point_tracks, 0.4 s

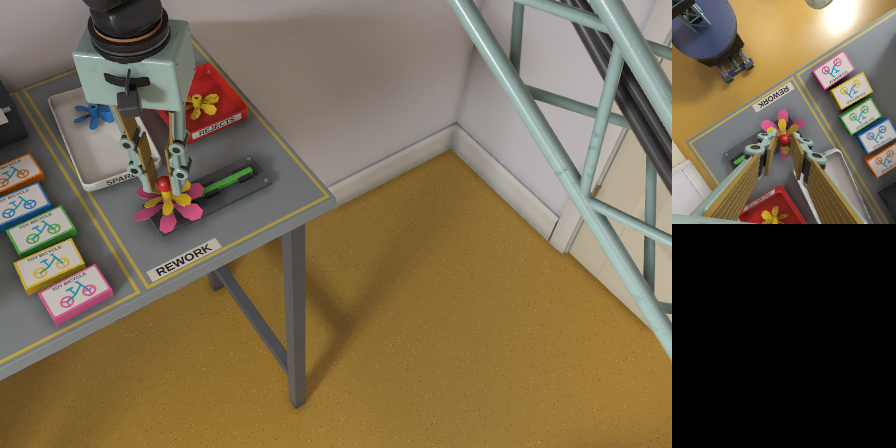R -244 -70 1033, -4 61 79, -99 -10 3, 28. Camera 871, 3 -61 -79
0: (147.6, 111.3, 0.938)
1: (178.4, 175.3, 1.032)
2: (144.9, 172.0, 1.034)

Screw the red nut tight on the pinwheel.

0: (147.6, 111.3, 0.939)
1: (177.7, 166.8, 1.042)
2: (146.4, 180.0, 1.025)
